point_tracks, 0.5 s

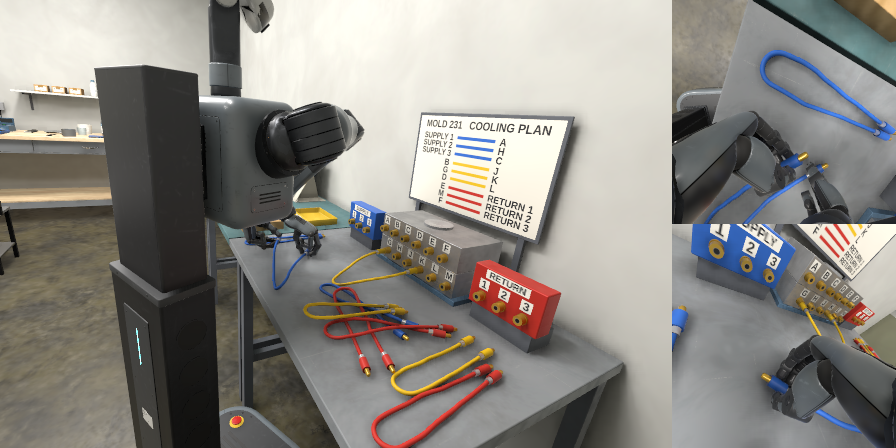R -103 94 1150, -2 94 34, 97 9 -21, 20, tips 18 30 122, 25 66 124, 6 67 124, -13 40 66. L -206 48 1127, 92 35 14, 38 -86 -34, 9, tips 16 -32 123, 24 -57 126, 6 -57 124, -13 -42 57. Base. Camera 1279, 8 -95 -30
0: (305.2, 217.3, 1.109)
1: (300.2, 249.1, 1.154)
2: (311.0, 250.4, 1.146)
3: (0.018, 0.030, 0.122)
4: (0.025, 0.066, 0.124)
5: (0.006, 0.067, 0.124)
6: (-0.013, 0.040, 0.066)
10: (241.4, 224.7, 1.111)
11: (276.4, 233.5, 1.122)
12: (273.7, 240.6, 1.132)
13: (0.016, -0.032, 0.123)
14: (0.024, -0.057, 0.126)
15: (0.006, -0.057, 0.124)
16: (-0.013, -0.042, 0.057)
base: (0.000, 0.000, 0.000)

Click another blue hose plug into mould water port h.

0: (305.4, 218.6, 1.111)
1: (303.2, 250.7, 1.153)
2: (308.7, 251.3, 1.149)
3: (0.019, 0.050, 0.115)
4: (0.025, 0.054, 0.121)
5: (0.006, 0.055, 0.120)
6: (-0.013, 0.040, 0.064)
10: (241.8, 224.7, 1.112)
11: (276.3, 234.6, 1.125)
12: (274.4, 239.5, 1.132)
13: (0.021, -0.065, 0.108)
14: (0.022, -0.034, 0.116)
15: (0.006, -0.042, 0.116)
16: (-0.013, -0.041, 0.057)
